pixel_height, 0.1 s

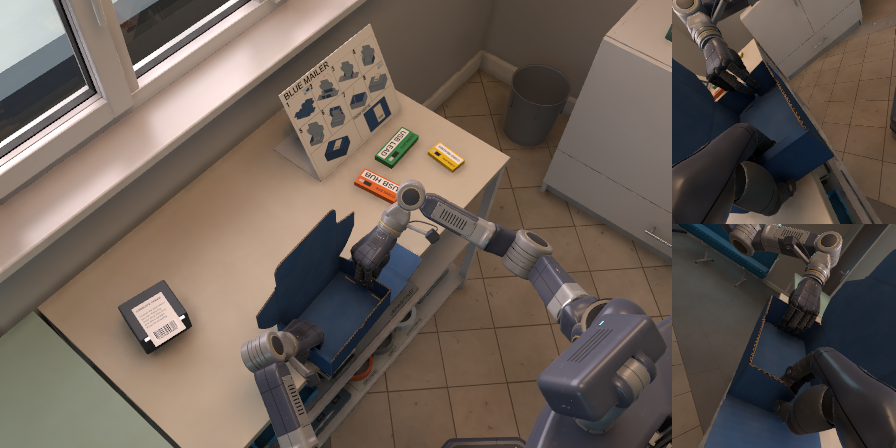R 89 1420 800, -8 97 -21, -73 -20 -65, 0, tips 15 41 123, 25 52 125, 7 54 126, -10 43 56, -22 42 51. L -52 1439 619, 0 100 1, -62 1 -79, 3, tips 15 -38 123, 20 -56 125, 4 -56 123, -12 -58 120, -28 -57 109. Base. Camera 1458, 0 83 56, 100 -1 0

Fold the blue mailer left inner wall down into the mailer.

R368281034500500499500t504527486i495486494m498484491r500500500l500500500 L308355013499500500497t503476489i500513494m500505497r500500500l500500500 B500500500
